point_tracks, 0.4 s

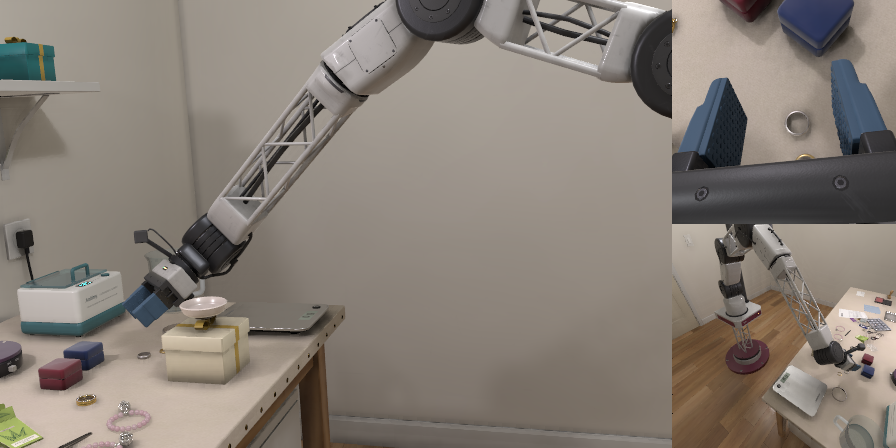R -359 159 1273, -68 66 -32, -52 -12 85, 58. Camera 437, -6 -98 -17
0: (186.8, 265.5, 1.312)
1: (143.7, 315.3, 1.240)
2: (131.7, 305.8, 1.306)

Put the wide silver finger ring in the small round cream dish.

0: (187.9, 273.0, 1.314)
1: (143.7, 322.2, 1.247)
2: (133.7, 313.7, 1.303)
